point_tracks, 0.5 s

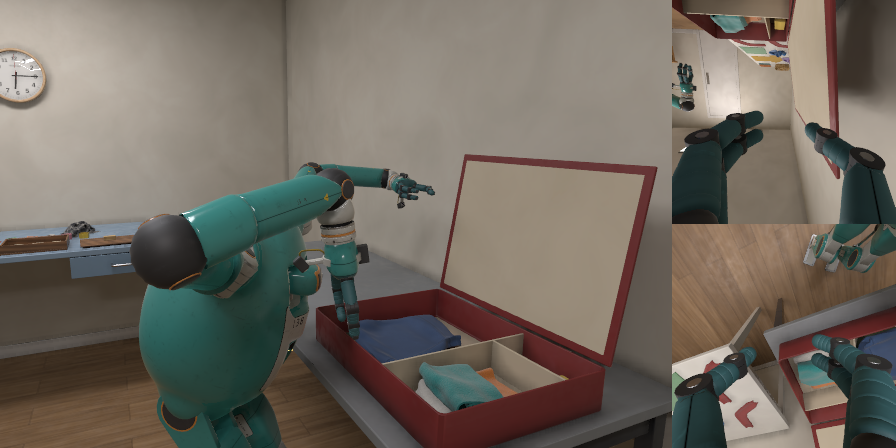R 26 170 873, 14 97 21, -12 -19 97, 61, tips 0 -40 145, 12 39 147, -12 39 146. L 284 -100 1622, 43 28 -86, 90 -10 42, 46, tips 0 32 145, 12 -31 147, -12 -31 147. Base. Camera 608, 0 -98 -18
0: (340.5, 254.4, 0.848)
1: (353.1, 328.8, 0.833)
2: (346.3, 311.1, 0.912)
3: (0.000, -0.040, 0.145)
4: (0.012, 0.039, 0.147)
5: (-0.012, 0.039, 0.146)
10: (401.8, 184.3, 1.724)
11: (430.1, 191.5, 1.635)
12: (413.4, 193.0, 1.608)
13: (0.000, 0.032, 0.145)
14: (0.012, -0.031, 0.147)
15: (-0.012, -0.031, 0.147)
base: (0.000, 0.000, 0.000)

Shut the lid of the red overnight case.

0: (340.5, 254.4, 0.848)
1: (353.1, 328.9, 0.833)
2: (346.3, 311.1, 0.912)
3: (0.000, -0.039, 0.145)
4: (0.012, 0.038, 0.147)
10: (413.1, 188.8, 1.757)
11: (441.6, 187.4, 1.662)
12: (425.3, 188.0, 1.634)
13: (0.000, 0.032, 0.146)
